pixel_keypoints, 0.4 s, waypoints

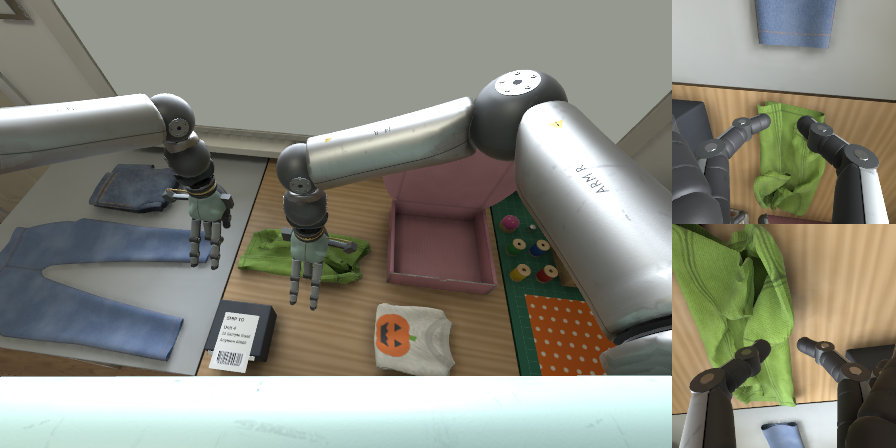R -53 91 713, 0 54 84, -18 83 -53, 25, tips 0 -22 145, 23 103 129, 0 21 147, -23 98 133. L -278 16 745, -2 61 80, 15 -79 60, 25, tips 0 22 145, 23 -103 129, 0 -21 146, -23 -101 130. Base. Head 0 57. Camera 749, 0 -54 -84

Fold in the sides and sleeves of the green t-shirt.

R471540580477562566474583574t500500500i500500500m500500500r500504496 L371459500391495503383521497t500500500i500500500m500501500r500499499 B500500500
